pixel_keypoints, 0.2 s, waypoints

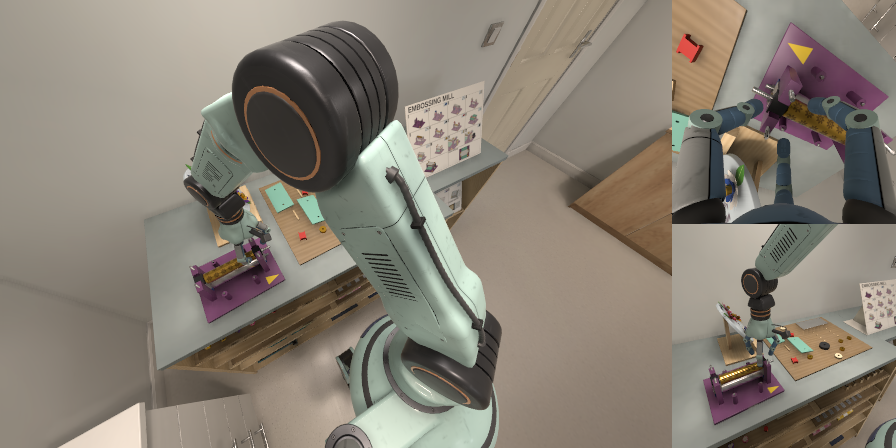R -248 66 650, -2 57 82, -84 44 -32, 60, tips 0 -35 146, 34 20 147, -34 19 146. Base. Camera 691, 0 -57 -82

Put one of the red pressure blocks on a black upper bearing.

R399478447429508458398529453t500500500i500500500m501500500 B500500500
